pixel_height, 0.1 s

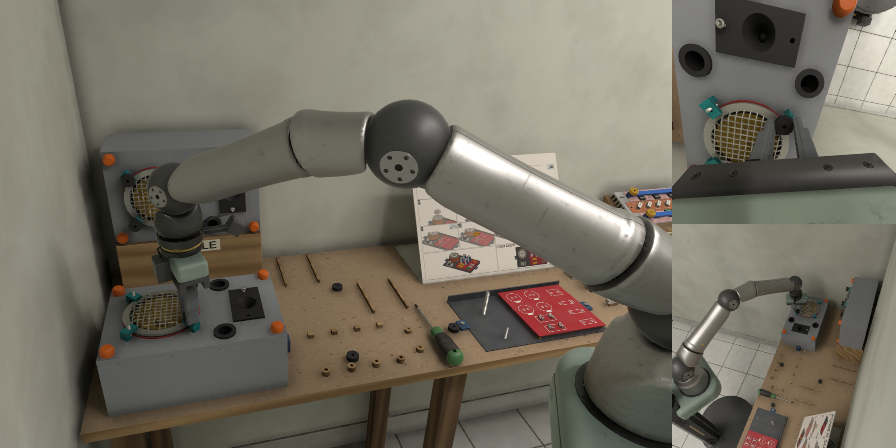R -226 515 680, 0 100 0, 52 0 -85, 23. Base. Camera 670, 2 45 89, 100 -4 0

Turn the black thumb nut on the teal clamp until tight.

R189310156500552500477 B500500500
